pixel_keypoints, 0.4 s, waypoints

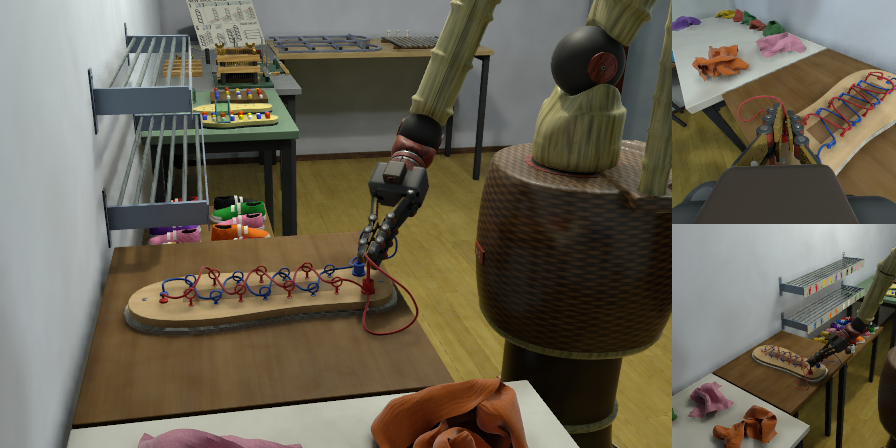R 55 46 1149, -36 75 -55, -91 -15 38, 6. Camera 556, 1 -93 -37

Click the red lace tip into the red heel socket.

R556460500543544498524538501
